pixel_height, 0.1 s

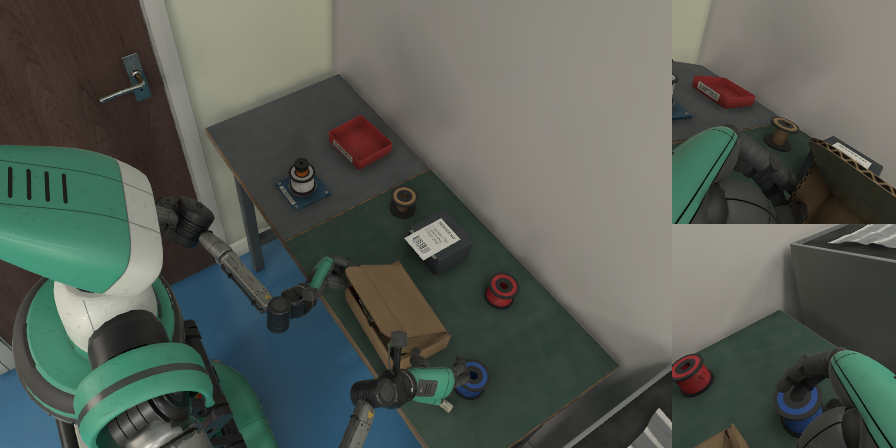R 217 1101 466, 21 67 72, 95 2 -30, 70, tips 15 4 125, 24 89 125, 6 89 125, -10 40 66, -22 39 60. L 64 1136 681, 89 44 14, 5 21 -98, 0, tips 20 -39 124, 25 -56 127, 7 -50 125, -10 -43 56, -22 -42 51. Base. Camera 1235, 1 81 59, 100 -1 0

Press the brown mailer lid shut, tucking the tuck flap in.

R445348137497487514501t500500500m500500500r500500500l500500500 L359275097500501501500t501489496i498509497m500502499r500500499l500500500 B500500500
